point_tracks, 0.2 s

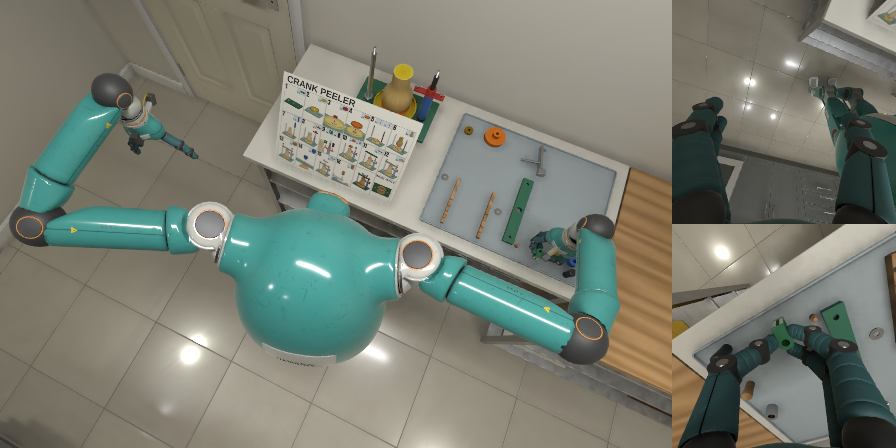R 600 81 1077, 0 29 96, -62 -75 23, 6, tips 0 -13 145, 12 11 146, -12 10 147. L -442 -190 954, 0 30 95, 99 15 -5, 126, tips 0 75 145, 12 -74 147, -12 -74 147. Base. Camera 1131, 0 -30 -95
0: (565.0, 240.5, 0.962)
1: (543.6, 254.1, 1.074)
2: (537.0, 247.3, 1.080)
3: (0.000, -0.013, 0.145)
4: (0.012, 0.011, 0.146)
5: (-0.012, 0.010, 0.147)
10: (140.8, 123.6, 0.839)
11: (191.4, 153.6, 0.950)
12: (136.9, 145.5, 0.957)
13: (0.000, 0.075, 0.145)
14: (0.012, -0.074, 0.147)
15: (-0.012, -0.074, 0.147)
base: (0.000, 0.000, 0.000)

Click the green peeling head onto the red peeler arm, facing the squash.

0: (567.0, 239.8, 0.955)
1: (544.5, 252.9, 1.068)
2: (539.3, 247.6, 1.072)
3: (0.000, 0.000, 0.140)
4: (0.012, 0.001, 0.143)
5: (-0.012, 0.001, 0.143)
10: (141.1, 123.6, 0.840)
11: (191.6, 153.6, 0.951)
12: (137.2, 145.5, 0.958)
